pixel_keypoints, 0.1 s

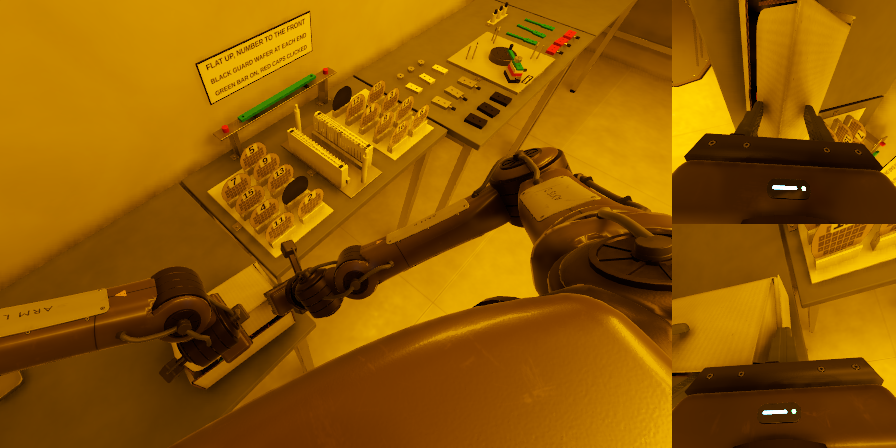R -127 146 743, -48 14 87, 77 -41 49, 0. L -212 198 663, -16 21 96, -61 -79 7, 59. Base. Camera 798, 0 -55 -83

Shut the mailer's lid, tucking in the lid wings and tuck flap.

R464598509440599509448593509 L390666512388632508409675512 B500500500
